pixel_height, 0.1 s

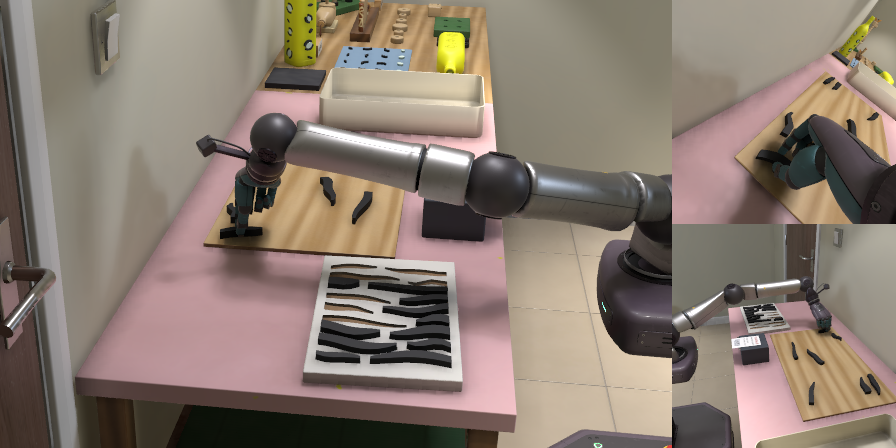R -151 747 1582, -17 99 -3, -15 0 99, 4, tips 15 32 124, 16 59 125, 6 43 74, -10 40 65, -21 39 59. Base. Camera 774, 1 42 91, 100 -2 0

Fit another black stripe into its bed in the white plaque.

R239224028500500500496t501508498i501493498m500500497r500500498l501500498
